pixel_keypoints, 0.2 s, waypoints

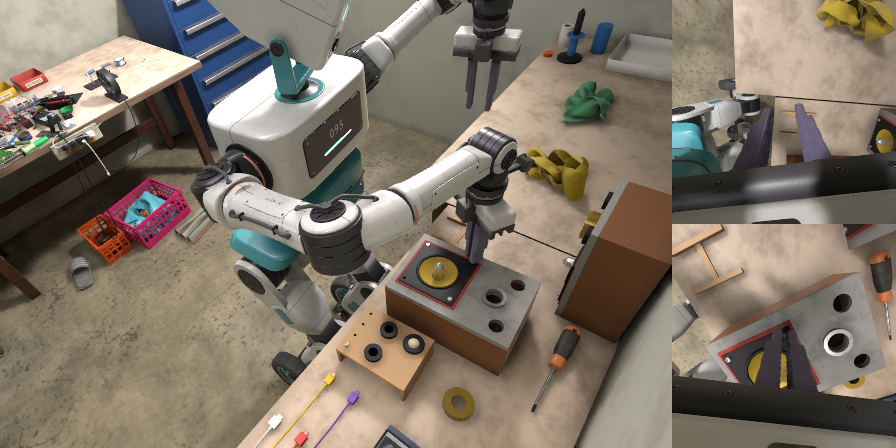R 281 60 861, 12 69 72, 32 65 -68, 8. L 335 -282 989, 12 68 72, 89 25 -39, 31. Base. Camera 853, -12 -69 -72

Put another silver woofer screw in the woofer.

R643483500633539497639550503 L648244500652321500630317500 B500500500
